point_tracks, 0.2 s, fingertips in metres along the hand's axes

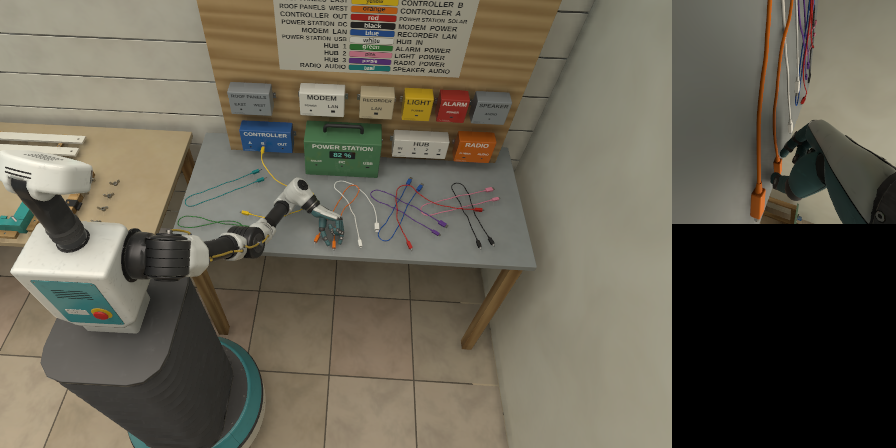R -8 62 1624, 13 99 4, 99 -13 9, 14, tips 15 27 125, 15 68 126, 6 44 75, -9 40 66, -22 39 60. Base. Camera 2168, 1 -60 -80
0: (328.5, 207.0, 1.618)
1: (328.1, 241.1, 1.622)
2: (337.5, 239.8, 1.625)
3 thumb: (0.015, 0.027, 0.125)
4 index: (0.015, 0.068, 0.126)
5 middle: (0.006, 0.044, 0.075)
6 ring: (-0.009, 0.040, 0.066)
7 little: (-0.022, 0.039, 0.060)
base: (0.000, 0.000, 0.000)

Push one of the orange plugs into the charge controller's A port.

0: (328.5, 208.0, 1.622)
1: (328.1, 242.0, 1.627)
2: (337.6, 240.7, 1.629)
6 ring: (-0.010, 0.039, 0.065)
7 little: (-0.021, 0.039, 0.060)
base: (0.000, 0.000, -0.001)
